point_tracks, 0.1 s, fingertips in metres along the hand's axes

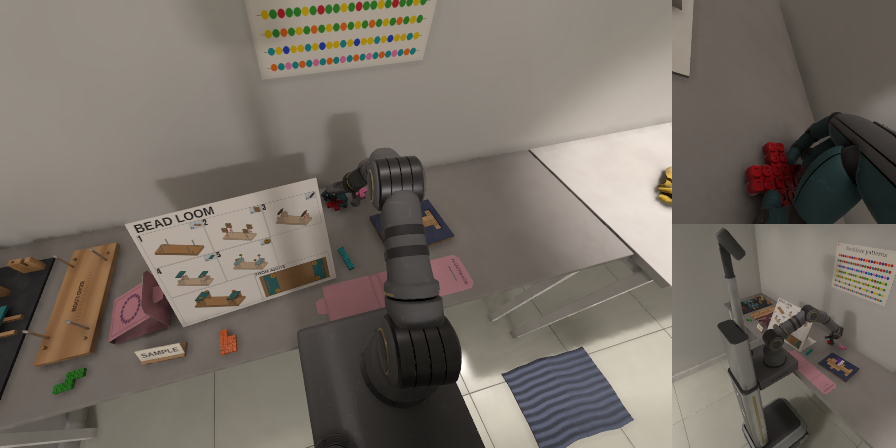R -4 -69 933, 0 58 81, -90 -35 25, 18, tips 14 18 91, 14 59 92, 5 36 57. Base. Camera 724, 0 -58 -82
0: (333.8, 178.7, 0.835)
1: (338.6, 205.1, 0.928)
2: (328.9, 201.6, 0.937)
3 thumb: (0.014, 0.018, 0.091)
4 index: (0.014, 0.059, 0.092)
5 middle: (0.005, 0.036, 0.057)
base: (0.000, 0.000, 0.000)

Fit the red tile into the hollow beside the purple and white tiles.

0: (335.0, 172.2, 0.810)
1: (337.8, 199.3, 0.905)
2: (331.8, 197.1, 0.910)
3 thumb: (0.014, 0.023, 0.089)
4 index: (0.014, 0.052, 0.090)
5 middle: (0.005, 0.036, 0.055)
